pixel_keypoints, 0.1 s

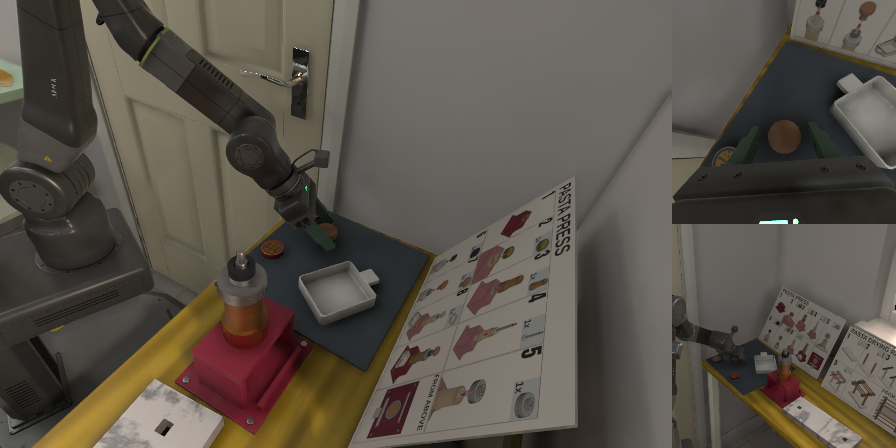R -17 14 741, 55 64 54, 3 63 -77, 67. Base. Camera 515, 11 -77 -63

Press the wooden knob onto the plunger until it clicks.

R454449502 B500500500
